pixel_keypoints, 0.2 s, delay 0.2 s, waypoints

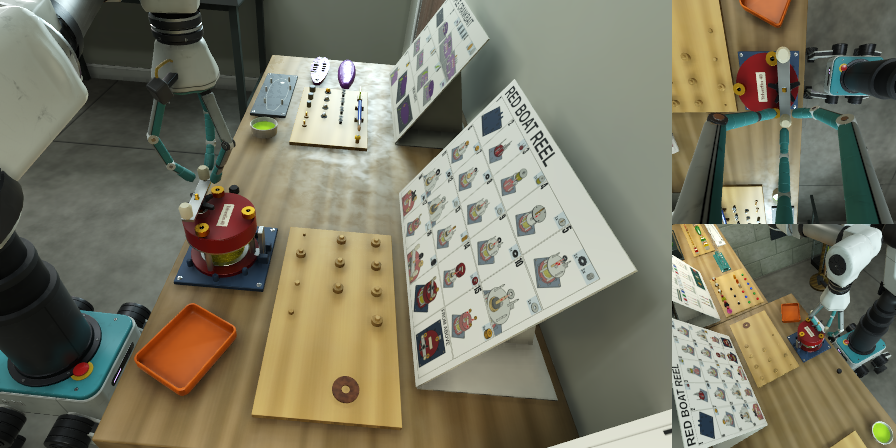R -207 -83 639, -6 73 68, -83 -42 37, 29, tips 0 -21 199, 18 11 199, -18 11 199. Base. Camera 530, 6 -73 -68

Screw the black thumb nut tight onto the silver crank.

R355273489380392494358379488t500501500i501500500m499500500 B500500500
